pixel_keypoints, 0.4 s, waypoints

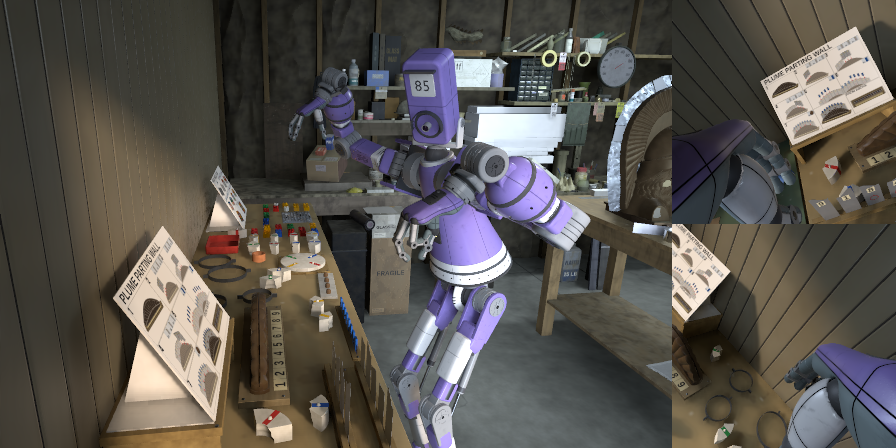R -95 -305 1711, -1 96 28, -90 11 -41, 96, tips 15 -12 123, 21 106 124, 4 106 125, -13 107 122. L 153 58 970, -13 94 31, 94 2 34, 21, tips 15 -28 124, 24 -65 125, 6 -64 125, -10 -40 66. Base. Camera 737, 1 -96 -28

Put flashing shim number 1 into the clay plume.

R472316500t500500500 L539557541540638532524638539t500500500i500500500m500500500r500500499
